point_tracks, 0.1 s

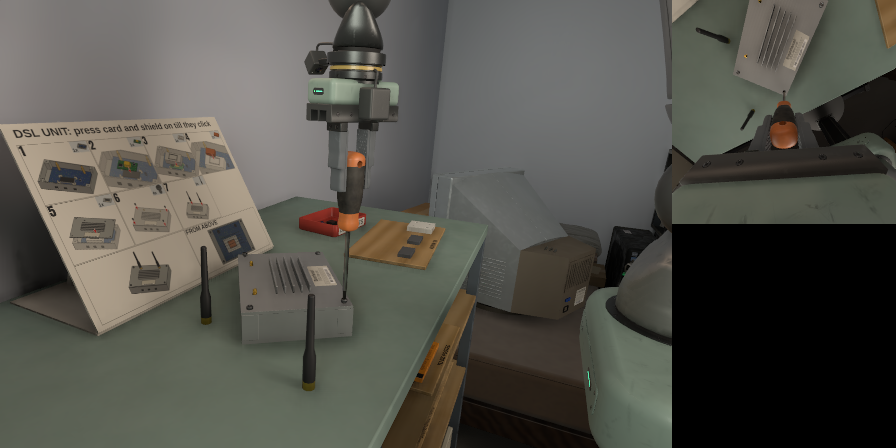R 19 -56 573, -4 96 27, 76 -15 64, 31. Base. Camera 322, 4 -96 -28
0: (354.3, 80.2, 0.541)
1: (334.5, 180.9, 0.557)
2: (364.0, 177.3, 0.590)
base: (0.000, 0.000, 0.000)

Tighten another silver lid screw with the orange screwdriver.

0: (353.2, 82.8, 0.542)
1: (332.4, 181.3, 0.570)
2: (364.3, 181.4, 0.579)
